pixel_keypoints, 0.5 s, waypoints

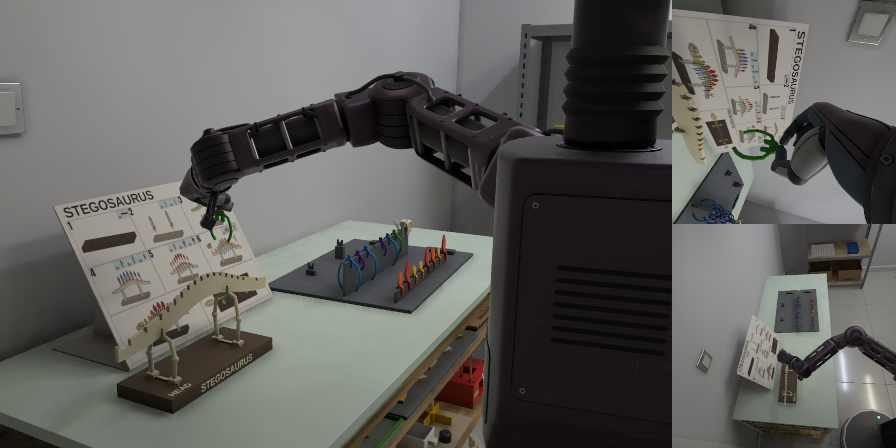R -195 -29 1065, 31 38 87, -88 -21 41, 0, tips 14 29 90, 16 45 92, 6 37 57, -8 35 51, -18 33 46. Base. Camera 474, 0 -98 -22

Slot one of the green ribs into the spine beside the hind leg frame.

R346425503388475503378472503t500503499i501497498m500500500r500500500l500500500 B502513495
